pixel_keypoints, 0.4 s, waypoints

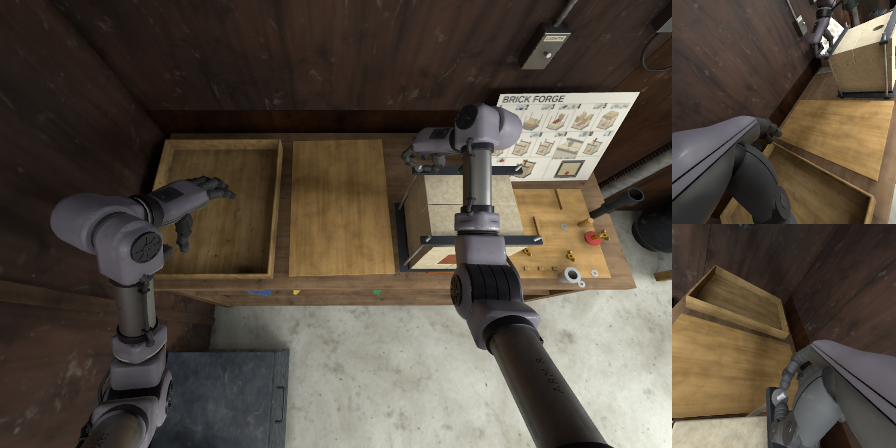R 218 -151 773, 0 37 93, -87 -46 18, 8, tips 16 29 108, 22 59 109, 5 45 65, -12 42 57, -28 40 52. L -271 -7 619, 0 36 93, -50 81 -32, 96, tips 15 25 117, 27 -118 116, 5 -119 117, -17 -119 114, -42 -113 95. Base. Head 0 68. Camera 934, 0 -37 -93

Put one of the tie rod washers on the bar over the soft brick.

R595370500585416501577411499i500500500m500500500r500500500l500500500 L344455500t500500500i500499499m500499501r500500500l500498499
